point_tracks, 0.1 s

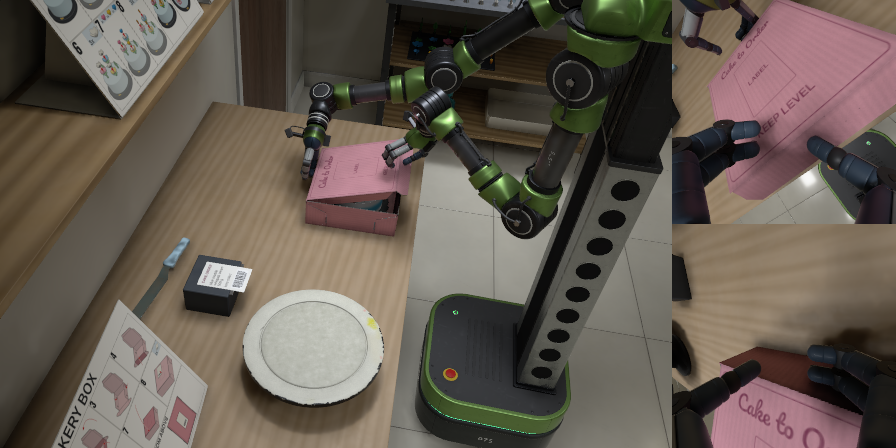R -88 -131 1832, -22 95 23, 5 -22 97, 44, tips 0 -31 130, 12 31 131, -12 30 131. L 164 -163 1755, -54 56 63, 74 -5 67, 45, tips 0 31 130, 12 -30 131, -12 -31 131. Base. Camera 1221, 5 -74 -68
0: (313.3, 135.5, 1.805)
1: (303.0, 178.6, 1.801)
2: (305.3, 175.2, 1.864)
3: (0.000, -0.031, 0.130)
4: (0.012, 0.031, 0.131)
5: (-0.012, 0.030, 0.131)
10: (422.6, 134.4, 1.680)
11: (403.1, 163.2, 1.777)
12: (387.1, 162.9, 1.733)
13: (0.000, 0.031, 0.130)
14: (0.012, -0.030, 0.131)
15: (-0.012, -0.031, 0.131)
base: (0.000, 0.000, 0.000)

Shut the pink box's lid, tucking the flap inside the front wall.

0: (313.3, 135.6, 1.805)
1: (303.0, 178.7, 1.801)
2: (305.3, 175.3, 1.864)
3: (0.000, -0.031, 0.129)
4: (0.012, 0.030, 0.131)
5: (-0.012, 0.031, 0.131)
10: (424.8, 137.4, 1.684)
11: (405.3, 166.0, 1.782)
12: (389.2, 165.7, 1.738)
